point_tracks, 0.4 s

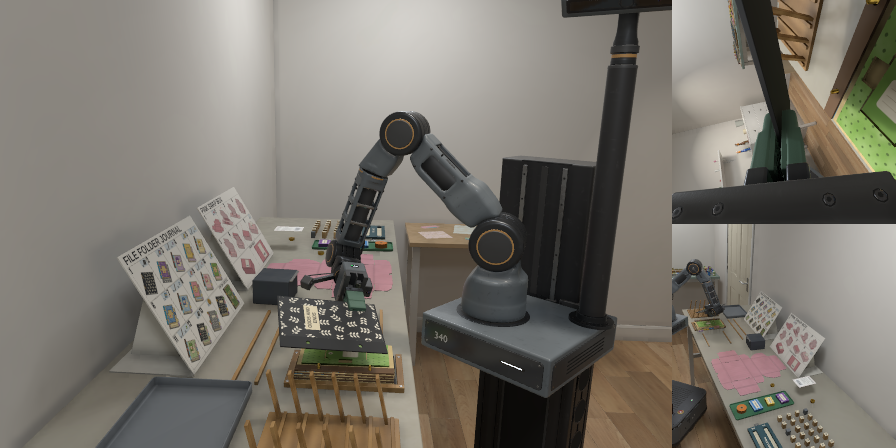R 44 184 1154, 14 56 -81, -23 82 52, 2. Base. Camera 581, 1 -97 -22
0: (346.3, 272.2, 1.252)
1: (356.4, 303.3, 1.148)
2: (353.8, 310.8, 1.160)
base: (0.000, 0.000, 0.000)

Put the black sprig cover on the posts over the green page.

0: (373.5, 287.8, 1.305)
1: (374.1, 310.4, 1.190)
2: (373.8, 318.0, 1.198)
base: (0.000, 0.000, -0.001)
